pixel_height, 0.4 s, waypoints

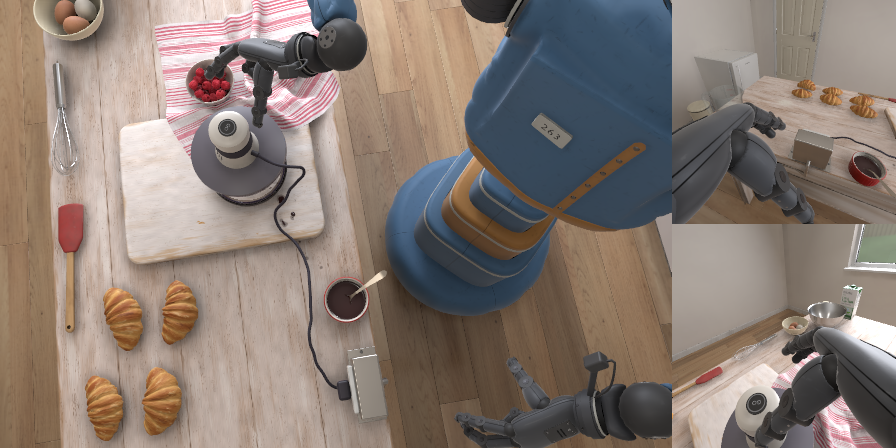R -166 841 423, -50 76 -42, -64 0 76, 96, tips 17 -11 122, 29 104 124, 6 104 125, -13 40 67. L 240 896 -56, -45 79 41, 68 0 73, 96, tips 17 13 122, 29 -106 123, 6 -107 125, -13 -41 66. Camera 1131, 0 97 23, 100 0 0

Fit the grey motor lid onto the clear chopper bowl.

R216067333500483500499t500500500i500501500m500501500r500500500 L489393234500500500500t500500500i500500500m500500500r500500500
